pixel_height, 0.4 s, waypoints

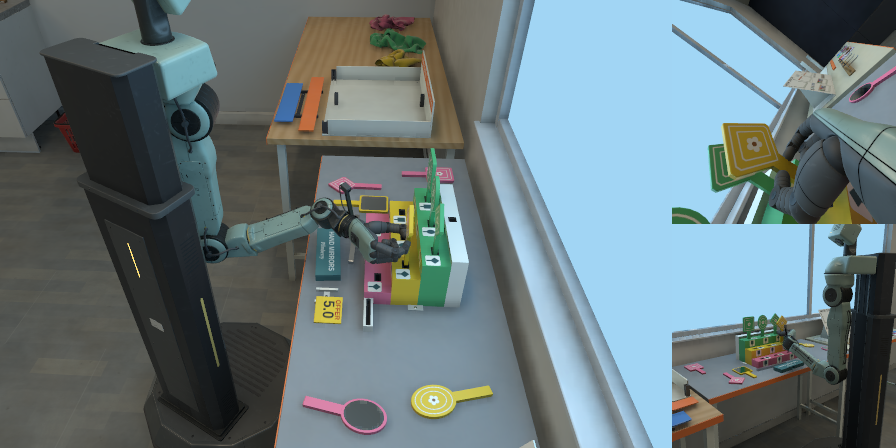R 181 818 951, 99 -2 -10, -10 1 -99, 8, tips 22 37 128, 24 73 130, 8 54 76, -13 52 67. Base. Camera 994, 0 63 78, 100 1 0

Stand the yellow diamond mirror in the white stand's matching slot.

R410244162500500501492t501510496i502489495m500499500r500500500 B500500500
